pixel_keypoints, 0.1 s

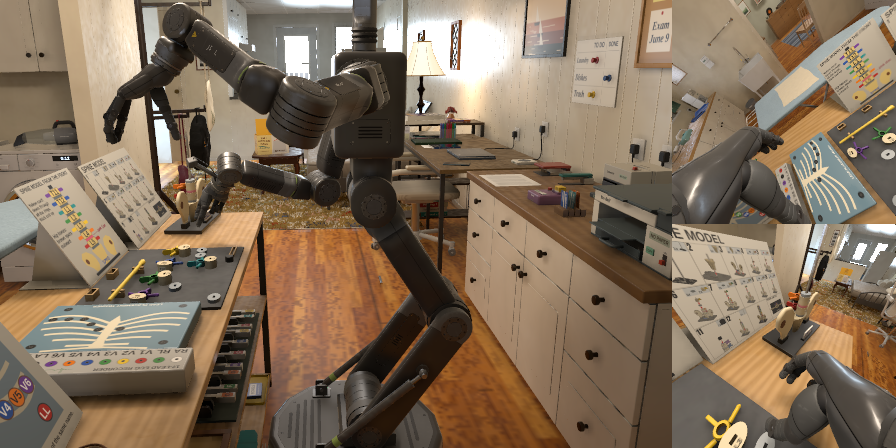R -415 -14 1690, -40 90 16, -23 -26 94, 57, tips 15 11 124, 23 83 125, 6 83 125, -10 40 67, -21 39 60. L -372 -173 1088, 3 97 24, 100 -4 3, 96, tips 15 12 123, 21 -106 124, 4 -106 125, -13 -107 122, -28 -104 102. Base. Camera 1297, -2 -96 -27

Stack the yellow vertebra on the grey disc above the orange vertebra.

R374451470357512470362500477t500500500i500500500m500500500r500500500l500500500 L303272499 B500500500
